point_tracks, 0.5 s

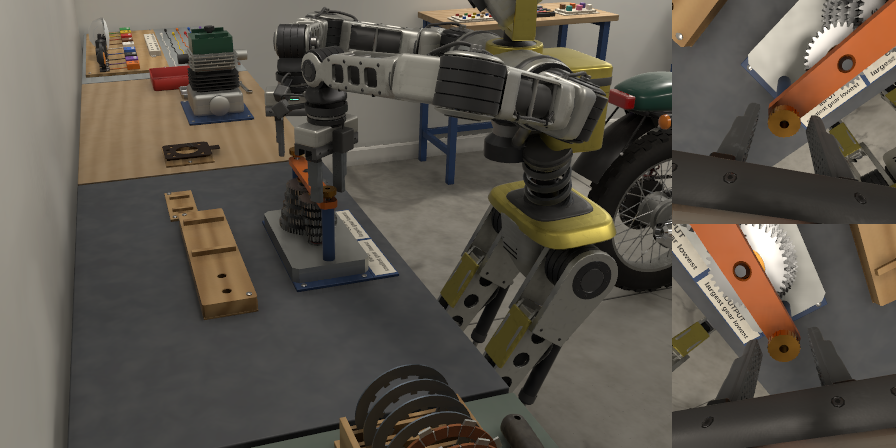R -76 -146 1459, 1 91 42, -100 2 -1, 48. L -13 -58 1271, 2 91 42, 63 -34 70, 48. Base. Camera 648, -1 -91 -42
0: (293.7, 87.8, 1.409)
1: (313.2, 148.0, 1.460)
2: (278.6, 148.5, 1.459)
10: (325.6, 120.4, 1.220)
11: (339.6, 182.7, 1.295)
12: (314.1, 194.9, 1.247)
base: (0.000, 0.000, 0.000)

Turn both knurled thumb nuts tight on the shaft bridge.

0: (293.8, 88.2, 1.409)
1: (305.6, 148.6, 1.460)
2: (286.2, 148.8, 1.460)
10: (325.6, 120.9, 1.221)
11: (330.9, 187.4, 1.278)
12: (323.3, 190.9, 1.264)
